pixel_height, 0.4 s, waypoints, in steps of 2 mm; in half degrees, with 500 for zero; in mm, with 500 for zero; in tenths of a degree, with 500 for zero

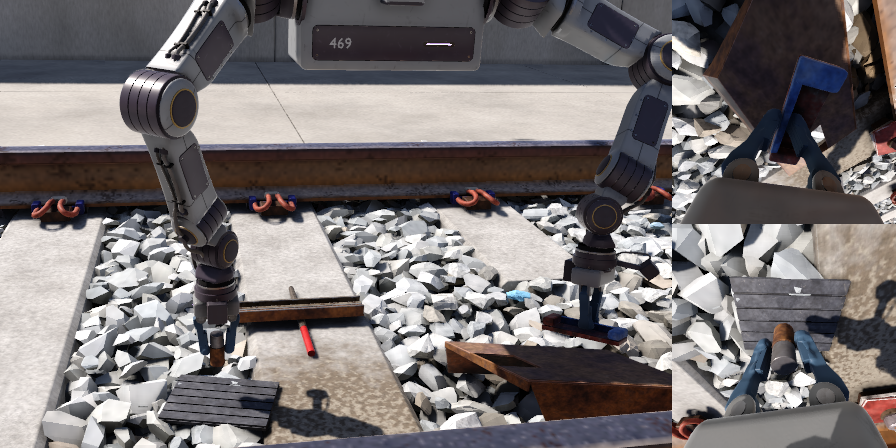R -179 632 1138, 0 100 1, 98 0 20, 24. L 439 561 1131, -1 98 -19, -65 -15 -75, 7. Base. Camera 737, 1 34 94, 100 -3 0

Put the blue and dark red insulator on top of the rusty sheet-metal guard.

R216372030499502501476 L591343069500502500494 B500500500
